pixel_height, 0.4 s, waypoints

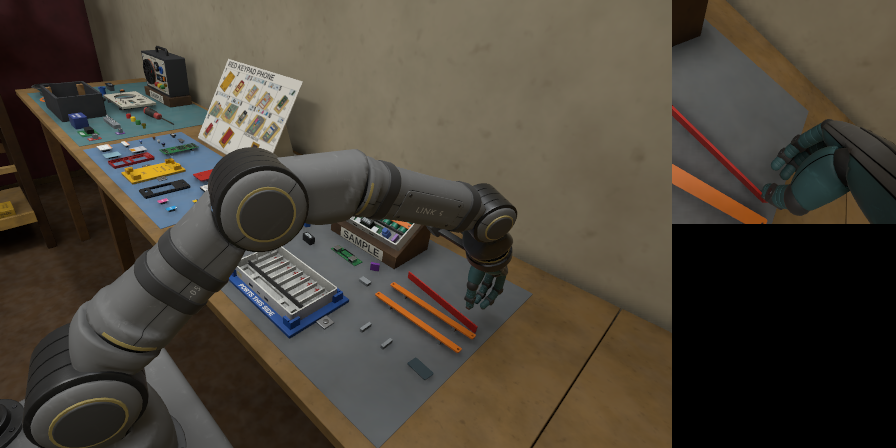R 268 456 516, -15 98 -9, 83 18 54, 15, tips 13 25 104, 18 53 105, 3 53 105. Base. Camera 508, 3 52 86, 100 -6 0

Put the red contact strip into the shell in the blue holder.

R473304045503500495492t501507498i499495498m500498499 B500500500
